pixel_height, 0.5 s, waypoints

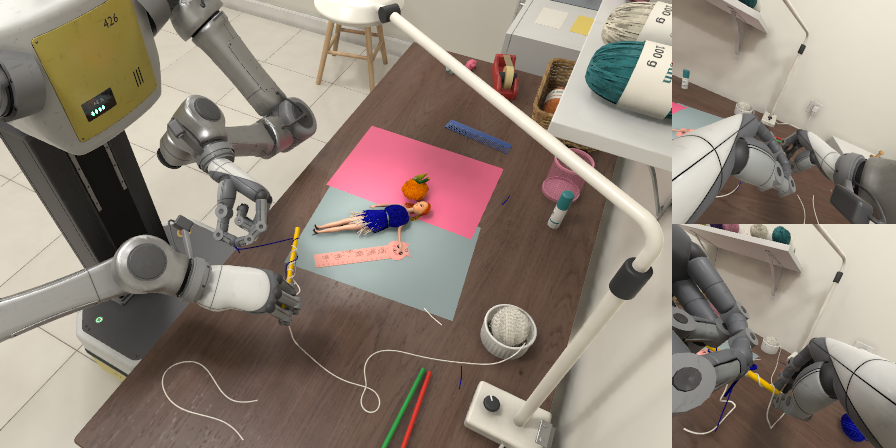R -85 705 437, 37 91 19, 92 -33 -23, 3, tips 17 41 134, 25 60 135, 7 61 135, -11 56 132. L -158 630 498, -13 50 -86, -99 0 15, 0, tips 19 -46 121, 20 -56 122, 7 -48 68, -11 -47 60. Camera 833, 0 76 65, 100 0 0

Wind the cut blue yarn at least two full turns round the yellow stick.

R281303128500500500497t495514495i499492497m499494497 L287242234500500500500t502477487i505521485m500500500r500501500
